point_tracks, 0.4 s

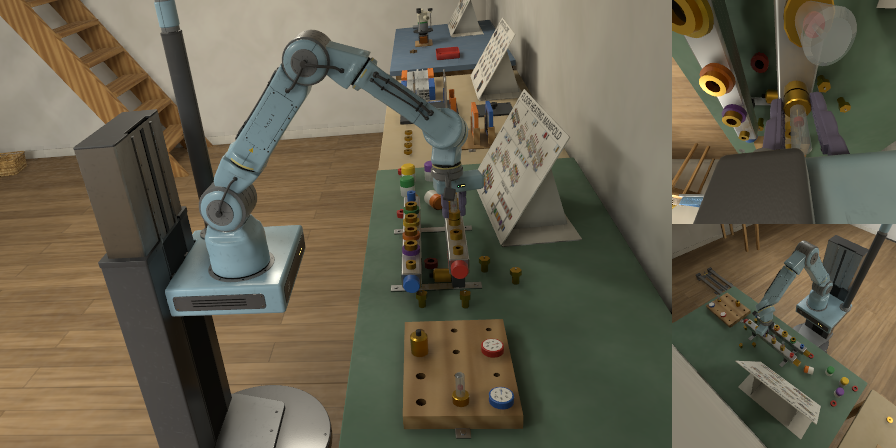R 254 -28 1430, 11 89 44, 99 -15 5, 26. Base. Camera 1591, -11 -89 -44
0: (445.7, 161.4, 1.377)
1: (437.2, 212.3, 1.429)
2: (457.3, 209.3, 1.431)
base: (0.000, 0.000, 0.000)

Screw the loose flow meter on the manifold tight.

0: (445.5, 160.9, 1.382)
1: (443.0, 209.7, 1.440)
2: (451.6, 210.4, 1.432)
